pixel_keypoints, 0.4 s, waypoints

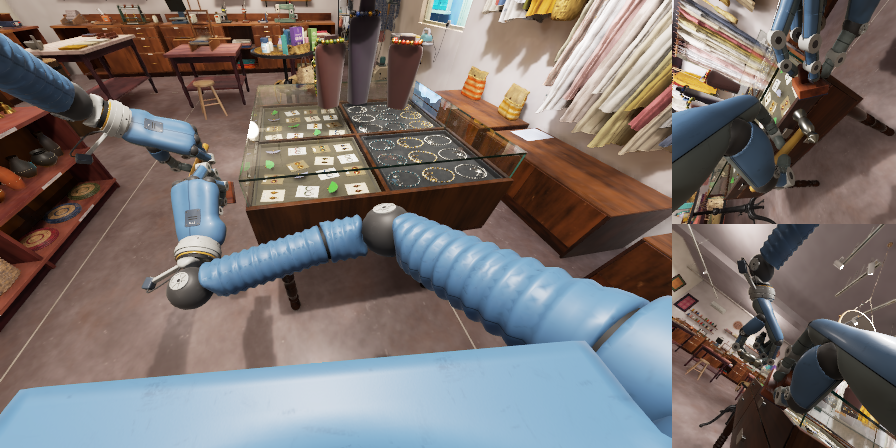R -361 -86 669, -10 -30 95, -14 -94 -32, 27, tips 25 44 197, 41 78 198, 11 114 199, -19 69 90. L -482 -194 783, -8 29 95, -98 16 -13, 4, tips 30 -54 176, 33 -94 178, 11 -72 101, -18 -69 90. Camera 512, 1 -70 -72

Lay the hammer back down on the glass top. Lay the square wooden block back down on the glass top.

R329385329363415360363397381t497522494i500500500m500481493r500499501 L339321457358363464363362463t503484493i502515493m500501501r500500500
